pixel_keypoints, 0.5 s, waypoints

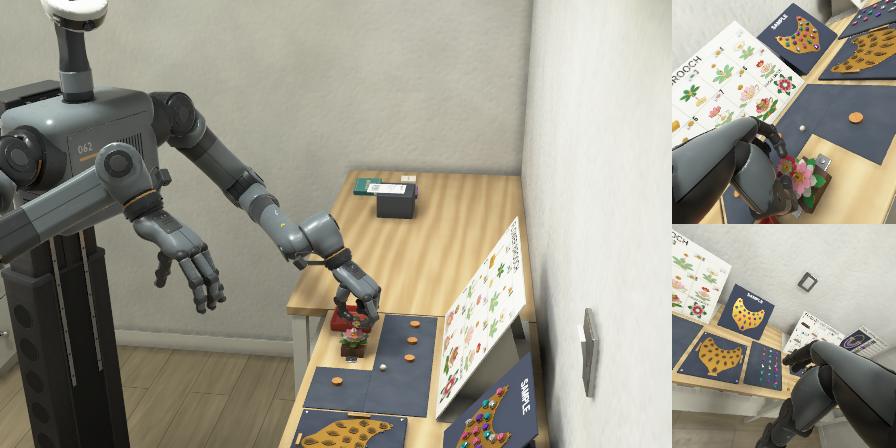R -240 105 1358, 2 92 38, 84 20 -51, 96, tips 17 -13 122, 29 106 123, 6 107 125, -18 107 121. L 49 218 1839, 2 92 39, -84 -19 50, 12, tips 17 -25 108, 26 -65 110, 6 -44 70, -13 -40 62. Base. Camera 967, -2 -92 -38

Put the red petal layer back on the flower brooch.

R345493500 L519575502515647500523650504t501498499i500505498m500500501r500500501 B500500500
